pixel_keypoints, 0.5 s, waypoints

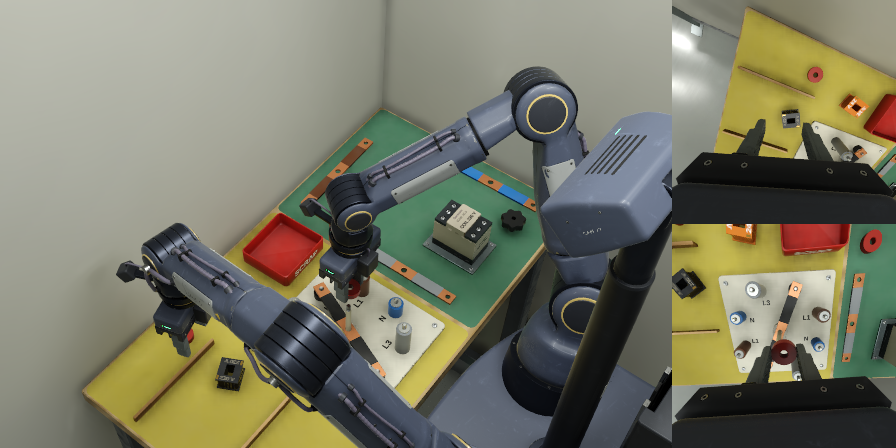R 23 106 1592, 0 62 78, 58 -64 50, 34. L -234 179 1523, 1 62 79, 36 -74 57, 52. Base. Camera 1458, -1 -62 -78

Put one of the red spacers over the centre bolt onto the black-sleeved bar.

R512546503508614508515602497 B500500500
